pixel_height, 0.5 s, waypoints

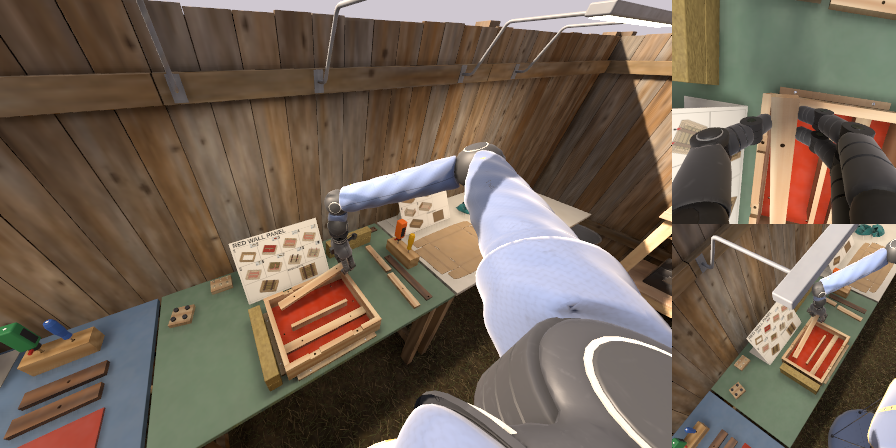R 29 763 709, 9 98 17, 54 10 -83, 28, tips 0 -26 176, 15 25 178, -15 25 178. Base. Camera 930, 0 60 80, 100 0 0

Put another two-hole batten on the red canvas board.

R340268176501508501485t500522491i500482494m500483494 B500500500
